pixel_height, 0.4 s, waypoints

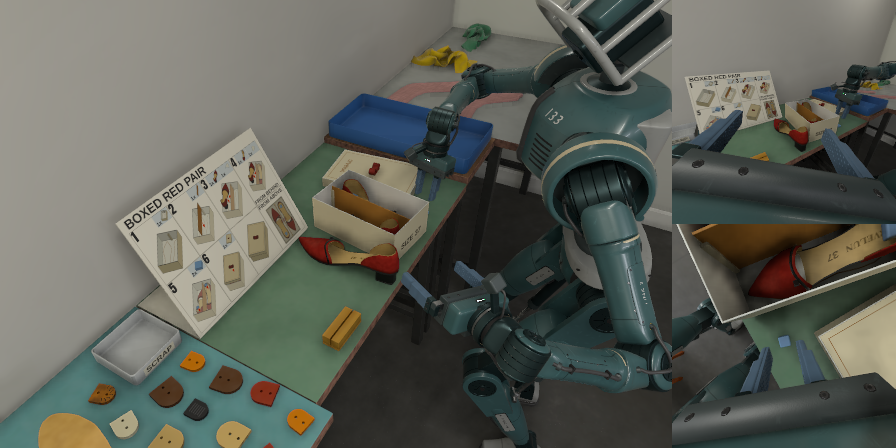R 217 848 1136, -12 99 -10, -72 -2 69, 35. L 155 660 643, -48 7 87, 86 24 45, 110. Base. Camera 924, -2 64 77, 100 3 0

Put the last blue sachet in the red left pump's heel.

R424209014498500500500 L434274264 B500500500
